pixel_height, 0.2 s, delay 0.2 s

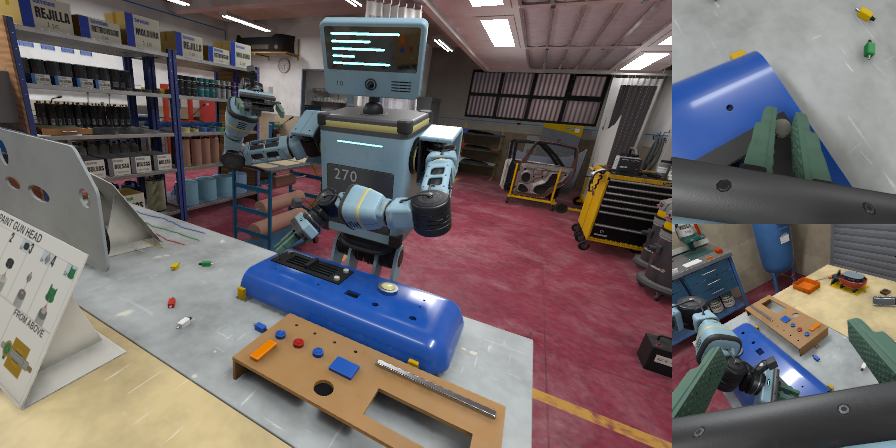R -221 27 1066, 38 29 -88, -91 -5 -41, 110. L -139 415 933, -70 68 -23, -31 0 95, 15. Base. Camera 479, 3 33 94, 100 -8 0

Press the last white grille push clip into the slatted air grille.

R261110452 L279254041500500500485 B500500500
